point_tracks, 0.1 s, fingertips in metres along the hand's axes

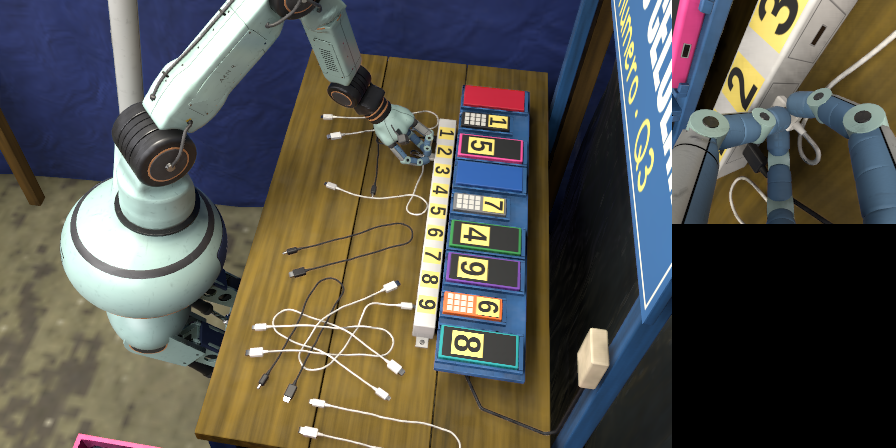R 205 -160 1655, 70 53 47, -69 34 64, 6, tips 0 -3 141, 14 3 145, -14 3 145. Base. Camera 1232, -1 -62 -78
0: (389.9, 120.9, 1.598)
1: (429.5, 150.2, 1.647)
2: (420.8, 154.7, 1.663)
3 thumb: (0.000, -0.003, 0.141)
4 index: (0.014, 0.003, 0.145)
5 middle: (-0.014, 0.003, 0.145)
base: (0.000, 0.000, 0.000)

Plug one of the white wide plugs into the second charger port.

0: (389.2, 120.4, 1.597)
1: (429.0, 149.6, 1.646)
2: (420.0, 154.4, 1.663)
3 thumb: (0.000, -0.005, 0.140)
4 index: (0.015, 0.004, 0.145)
5 middle: (-0.014, 0.004, 0.145)
